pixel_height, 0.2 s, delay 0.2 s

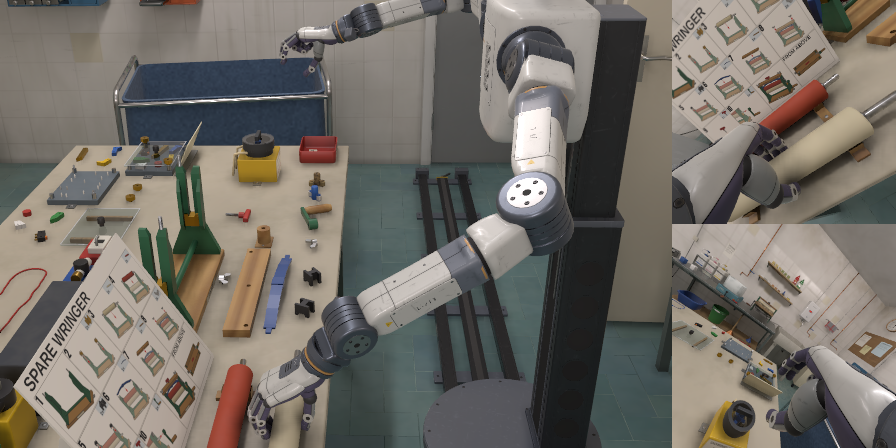R -116 549 2024, -49 87 7, -86 -50 12, 52, tips 15 13 124, 24 80 125, 7 80 125, -10 40 66, -22 39 59. L -94 848 971, 0 100 0, 100 0 -5, 42, tips 15 -17 125, 21 -75 126, 4 -75 126, -12 -75 122, -27 -75 109. Base. Camera 882, -1 45 89, 100 2 0

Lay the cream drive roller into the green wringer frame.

Rt500500500i500501500m500500500r500500500l500500500 L285421034500500500482t505454481i500528491m501517494r500508499l500506500 B500500500
